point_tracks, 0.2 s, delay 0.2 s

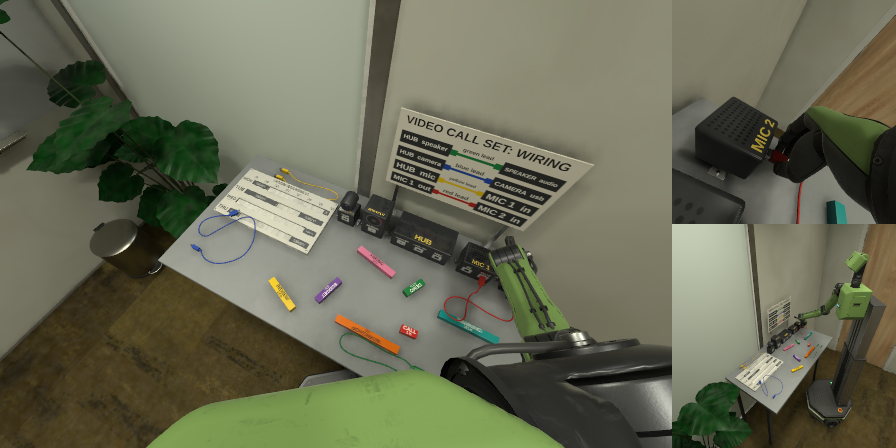R 519 217 821, 4 51 86, 87 41 -29, 11, tips 15 33 124, 24 59 125, 8 60 125, -10 43 56. Base. Head -9 57. Camera 845, 0 -54 -84
0: (537.3, 284.7, 0.717)
1: (508.0, 295.2, 0.825)
2: (519.2, 300.4, 0.816)
3: (0.015, 0.033, 0.124)
4: (0.024, 0.059, 0.125)
5: (0.008, 0.060, 0.125)
6: (-0.010, 0.043, 0.056)
base: (0.000, 0.000, 0.000)
head: (-0.150, 1.000)

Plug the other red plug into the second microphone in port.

0: (537.7, 283.7, 0.720)
1: (510.5, 295.3, 0.826)
2: (517.7, 298.6, 0.820)
3: (0.018, 0.059, 0.113)
4: (0.021, 0.046, 0.120)
5: (0.006, 0.048, 0.119)
6: (-0.010, 0.042, 0.057)
base: (0.000, 0.000, -0.001)
head: (-0.148, 1.000)
